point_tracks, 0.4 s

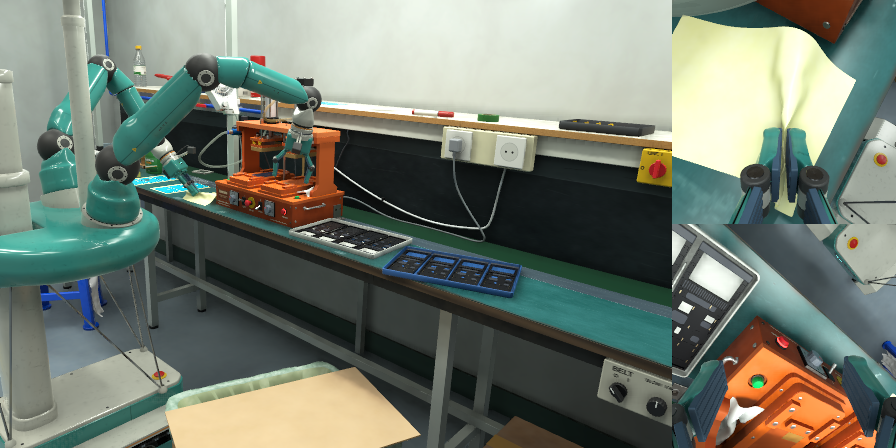R -132 -137 1564, -25 87 42, -97 -21 -13, 81. L -517 -120 1958, 60 79 9, -21 27 -94, 3. Camera 1218, 4 -96 -28
0: (298.7, 137.2, 1.513)
1: (306.6, 179.7, 1.570)
2: (272.7, 172.1, 1.557)
10: (173.0, 163.9, 1.948)
11: (192.1, 191.0, 1.947)
12: (195.1, 189.7, 1.969)

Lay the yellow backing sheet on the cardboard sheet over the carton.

0: (298.6, 137.2, 1.513)
1: (306.6, 179.7, 1.570)
2: (272.7, 172.0, 1.557)
10: (171.2, 160.3, 1.945)
11: (190.6, 187.3, 1.946)
12: (193.1, 186.2, 1.965)
